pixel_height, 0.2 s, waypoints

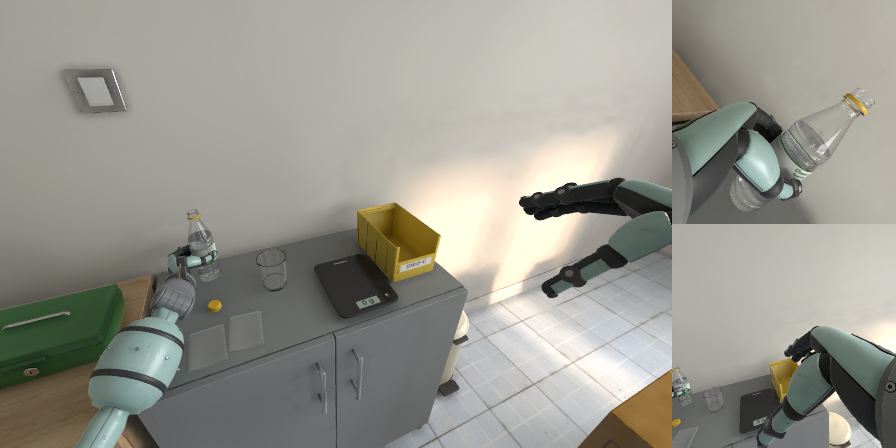R 233 178 267, -63 66 41, 23 -35 91, 96, tips 15 -12 123, 21 106 124, 4 106 125, -13 107 122. L -373 464 645, 34 20 92, 94 -1 -34, 53, tips 15 -14 124, 21 -82 126, 4 -83 125, -12 -82 122. Camera 552, 0 50 86, 100 1 0

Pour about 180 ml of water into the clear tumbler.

R541240374500500500500 L202248098501500501485t501479496i500512499m500508499r500504499
